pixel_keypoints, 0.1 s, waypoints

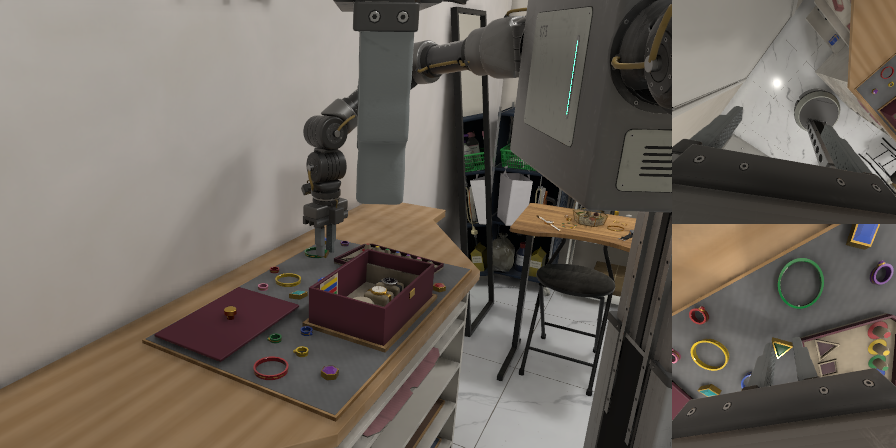R -26 61 1359, -2 94 33, 67 -23 71, 25. L 22 -41 306, -2 95 33, 4 -32 95, 110. Base. Camera 552, 2 -95 -32

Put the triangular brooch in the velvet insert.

R513462518509532523515529510 L551089504537360503546432504 B500500500
